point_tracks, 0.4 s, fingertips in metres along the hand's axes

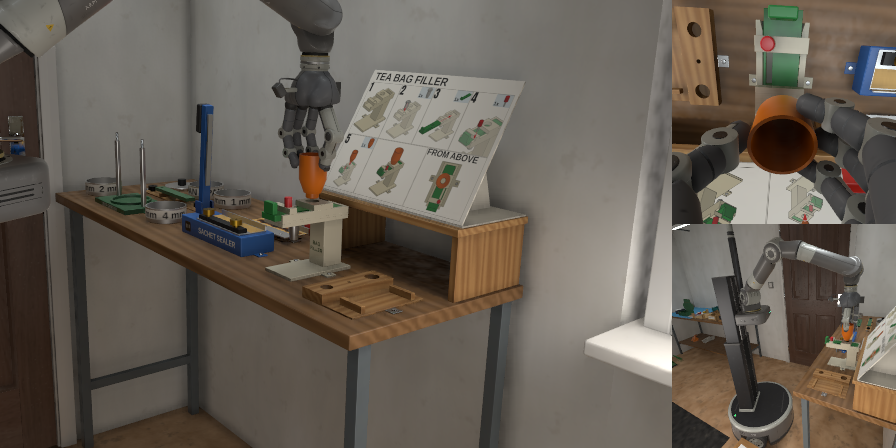R -48 -138 1536, -3 97 24, -64 -20 74, 53, tips 0 -40 176, 30 19 178, 0 36 178, -30 21 178. Base. Camera 474, 3 -97 -24
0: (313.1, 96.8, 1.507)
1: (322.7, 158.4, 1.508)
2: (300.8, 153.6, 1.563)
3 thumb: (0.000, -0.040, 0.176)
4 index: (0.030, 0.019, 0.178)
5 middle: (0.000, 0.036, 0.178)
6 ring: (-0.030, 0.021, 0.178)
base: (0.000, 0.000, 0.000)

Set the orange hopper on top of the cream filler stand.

0: (313.5, 99.9, 1.507)
1: (320.6, 161.0, 1.515)
2: (303.1, 156.7, 1.558)
3 thumb: (0.000, -0.026, 0.173)
4 index: (0.030, 0.012, 0.176)
5 middle: (0.000, 0.030, 0.177)
6 ring: (-0.030, 0.012, 0.176)
